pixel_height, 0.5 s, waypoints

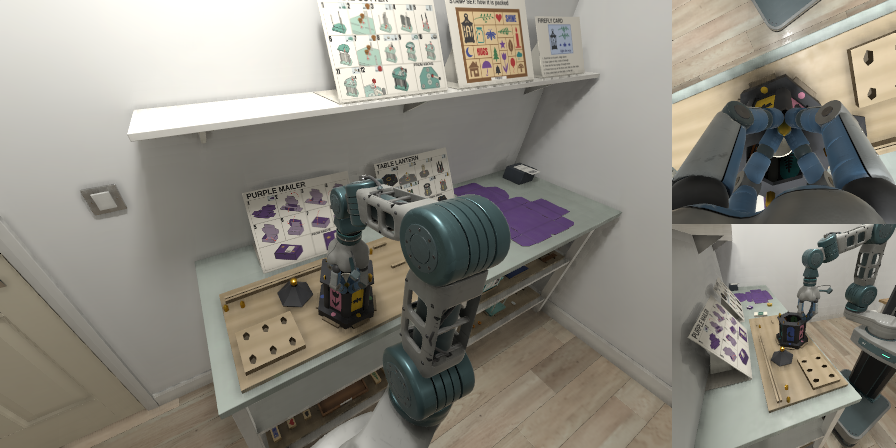R 29 571 514, -1 100 -1, -78 0 63, 9, tips 0 -14 157, 15 0 157, 0 14 157, -14 0 157. Base. Camera 752, 0 58 81, 100 0 0

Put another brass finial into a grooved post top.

R345276209500500500516t500492500i509500500m500508500r492500500 B500500500
